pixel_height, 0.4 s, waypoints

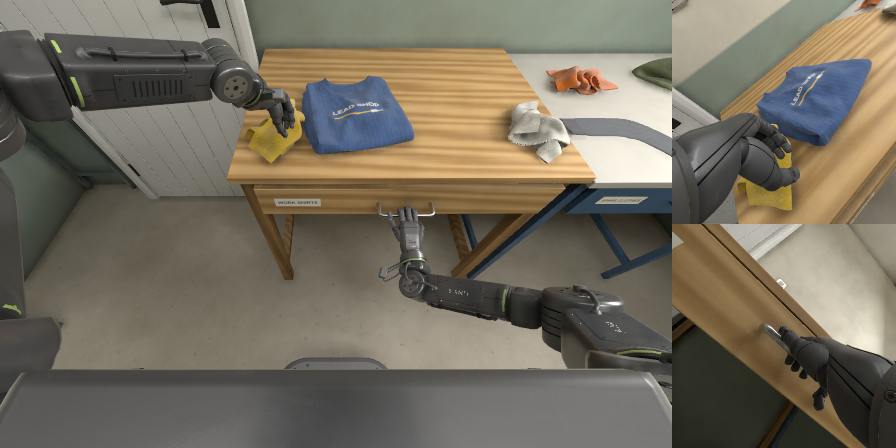R 186 636 410, 0 58 82, 1 -82 58, 0, tips 53 81 66, 20 68 88, 4 71 93, -11 67 89, -19 26 64. L -114 390 512, 17 98 -4, -23 0 -97, 20, tips 12 -23 104, 17 -56 105, 3 -56 105, -10 -56 102, -23 -57 92. Base. Head 0 57. Camera 639, 0 84 54, 100 0 0

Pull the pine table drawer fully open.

R400230003500500500500t501499501i500500501m500500500r500499500l499500500 L286128248499500500500t500500500i500500500m500500499r500501500l500500500 B499500500
